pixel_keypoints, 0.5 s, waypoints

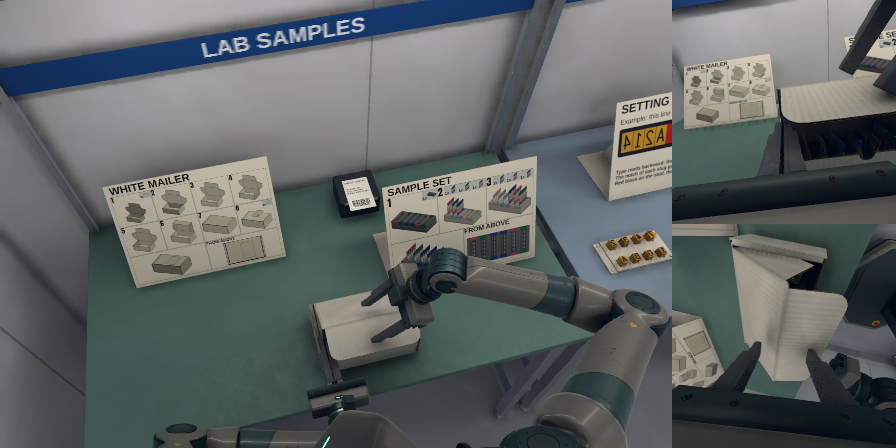R 83 217 1199, -50 49 71, 23 87 -44, 75. L -28 277 1249, -24 -71 66, 97 -21 12, 2. Base. Camera 1292, -2 -58 -81

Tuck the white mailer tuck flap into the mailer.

R566613516529613516541675514 L499743499493671500481676499 B500500500
